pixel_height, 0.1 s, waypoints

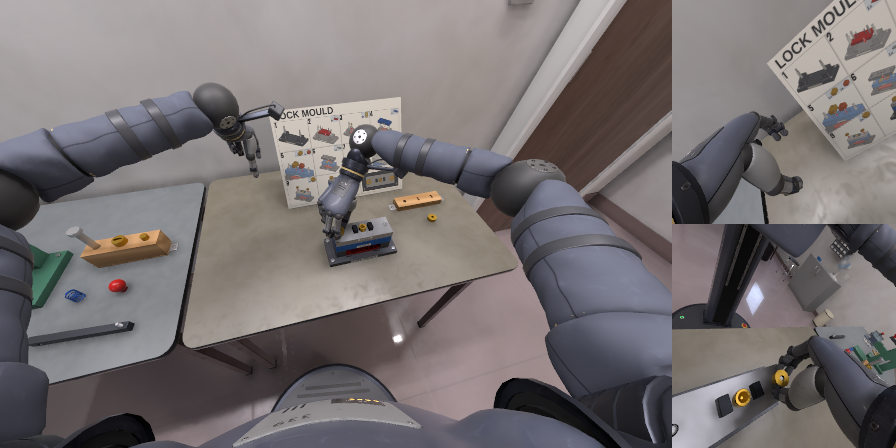R 9 458 357, -6 100 -8, -56 -10 -82, 19, tips 15 30 124, 24 63 125, 6 64 125, -10 40 63, -21 39 57. L -222 370 520, 0 100 0, 24 1 -97, 67, tips 15 -6 124, 24 -88 125, 7 -88 125, -10 -40 66, -22 -39 60. Camera 563, 0 77 63, 100 0 0

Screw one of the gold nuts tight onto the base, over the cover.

R339229106500513500485t502522492i498487496m499489496r500500496l501501497 L254162194t500500500i500500500m500500500r500500500l500500500
